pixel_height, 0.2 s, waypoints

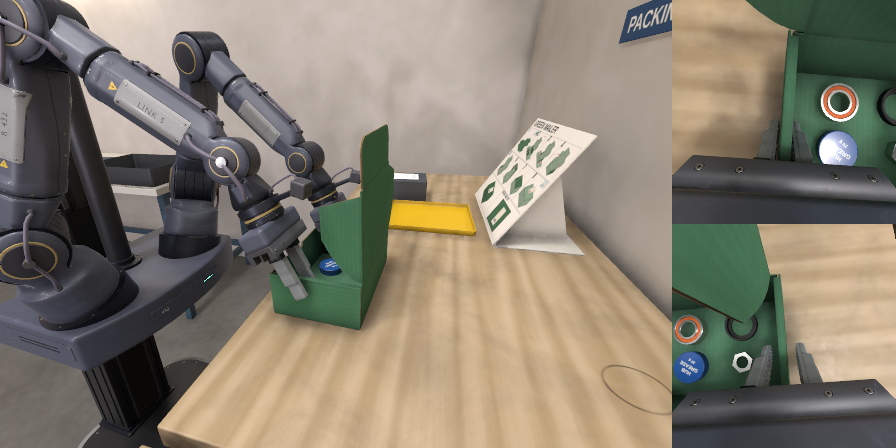R -59 291 444, 43 89 -15, -32 0 -95, 30. L 24 335 660, 42 90 -14, -32 0 -95, 14. Base. Camera 359, -1 38 92, 100 2 0

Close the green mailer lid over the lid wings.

R292262109503503501540 L350249017500500498499 B500500500
